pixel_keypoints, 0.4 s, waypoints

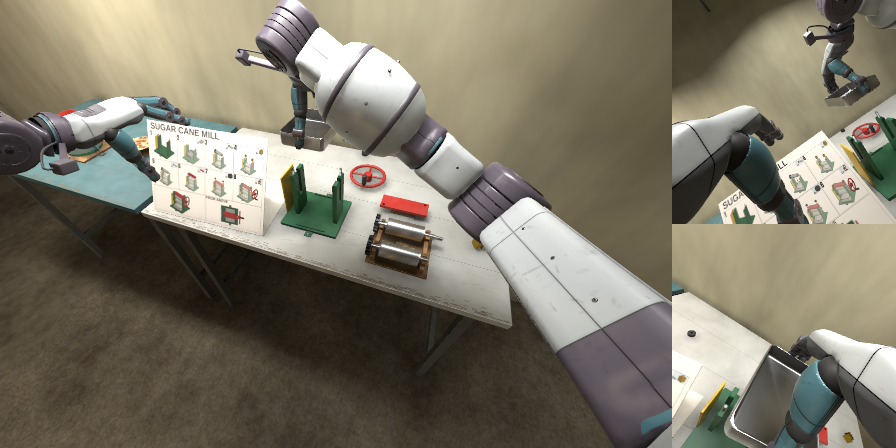R -59 -250 680, 0 64 77, 33 -72 61, 119, tips 21 -26 145, 30 139 145, 6 139 149. L -381 -174 597, 22 21 95, -37 92 -12, 119, tips 21 14 152, 30 -130 154, 6 -130 154. Base. Head 0 48. Camera 661, 0 -67 -74

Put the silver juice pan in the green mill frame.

R473279507465374504486334505t498524506i500480506m501481503 L278334507318424505344343506t500500500m500500500 B502501500 E499499
